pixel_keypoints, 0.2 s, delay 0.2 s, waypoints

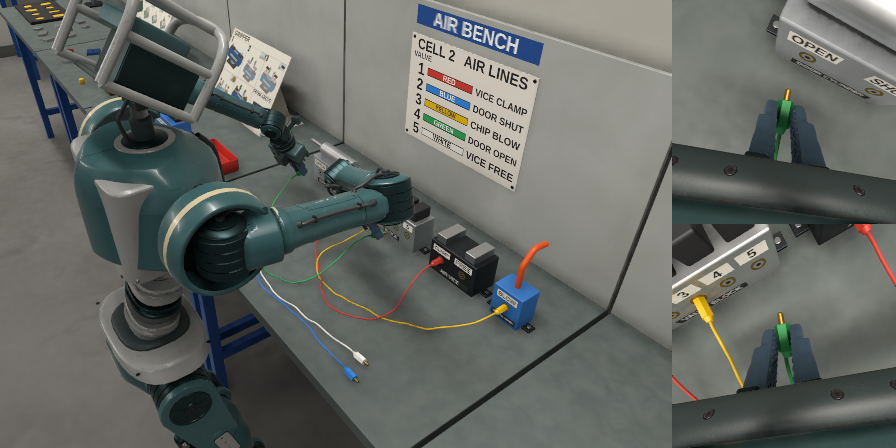R 102 20 1435, 44 63 64, 34 54 -77, 14. L -107 -163 1714, 31 52 80, 76 38 -54, 14. Base. Camera 943, 0 -81 -58

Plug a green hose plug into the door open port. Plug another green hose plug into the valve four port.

R526464533540501534545507543 L452384516471425512468420509 B501500500
